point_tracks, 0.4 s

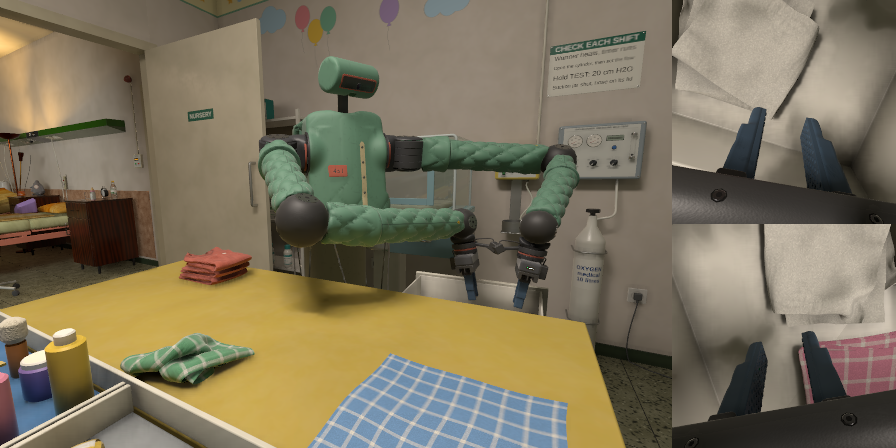R 397 203 987, 17 99 -1, -51 8 -86, 31. L 497 211 927, -16 97 17, 42 -9 90, 31. Base. Camera 1143, -2 -99 -16
0: (464.9, 252.3, 0.987)
1: (473.3, 290.8, 1.009)
2: (470.4, 295.3, 0.965)
10: (528.6, 258.2, 0.907)
11: (516.7, 297.6, 0.950)
12: (517.8, 303.0, 0.904)
base: (0.000, 0.000, 0.000)

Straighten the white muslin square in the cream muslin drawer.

0: (455.3, 249.6, 0.992)
1: (463.1, 287.7, 1.016)
2: (459.7, 292.4, 0.973)
10: (524.6, 256.3, 0.900)
11: (510.8, 296.0, 0.943)
12: (517.7, 302.6, 0.891)
